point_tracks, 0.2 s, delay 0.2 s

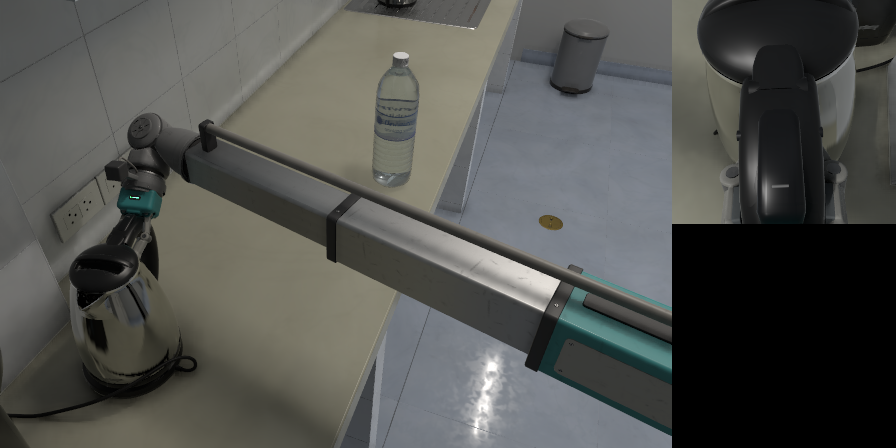R -323 44 885, -13 95 -30, -99 -11 8, 22. Camera 797, 0 -75 -66
0: (144.1, 179.9, 0.921)
1: (139.7, 252.8, 0.883)
2: (113.8, 249.8, 0.887)

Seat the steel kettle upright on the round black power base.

0: (144.6, 179.1, 0.922)
1: (134.2, 250.7, 0.884)
2: (121.5, 249.4, 0.885)
